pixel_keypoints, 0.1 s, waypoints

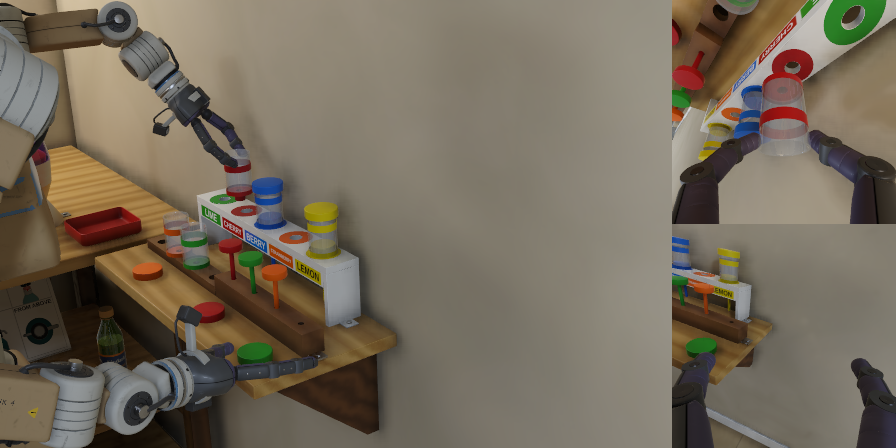R -93 172 1298, 64 -10 76, 77 4 -64, 126, tips 0 -74 146, 0 74 147. L -179 -122 1779, 67 73 15, 19 -36 91, 42, tips 0 30 146, 0 -29 146. Base. Camera 741, -4 -93 -36

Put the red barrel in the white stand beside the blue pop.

R360725500389685500470706500 L356325505405393502398405509t500488497i500518495 B500500500
